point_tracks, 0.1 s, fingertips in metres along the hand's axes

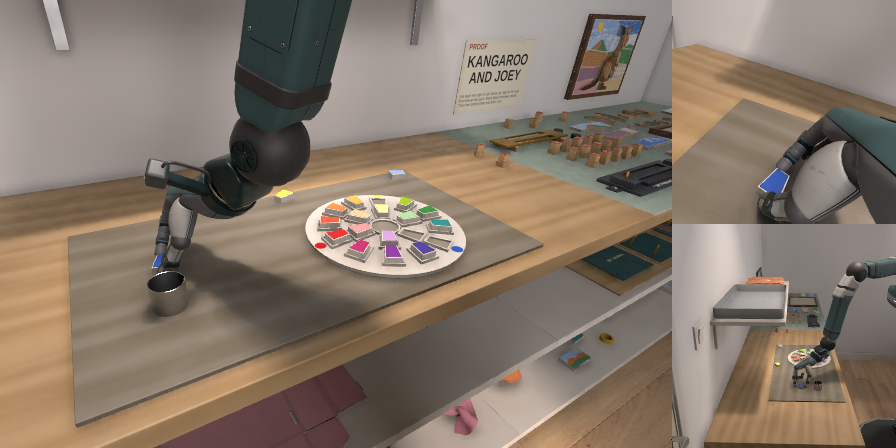R -220 43 520, -46 85 26, -44 -48 76, 14, tips 15 27 125, 15 69 125, 6 44 67. Base. Camera 318, 4 -88 -48
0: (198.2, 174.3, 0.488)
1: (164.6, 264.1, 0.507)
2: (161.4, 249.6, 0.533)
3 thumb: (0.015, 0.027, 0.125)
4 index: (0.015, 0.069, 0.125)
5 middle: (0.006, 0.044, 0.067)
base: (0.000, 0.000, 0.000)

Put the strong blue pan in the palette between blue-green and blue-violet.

0: (164.2, 166.4, 0.474)
1: (165.6, 259.9, 0.514)
2: (158.5, 253.0, 0.526)
3 thumb: (0.015, 0.032, 0.124)
4 index: (0.015, 0.064, 0.124)
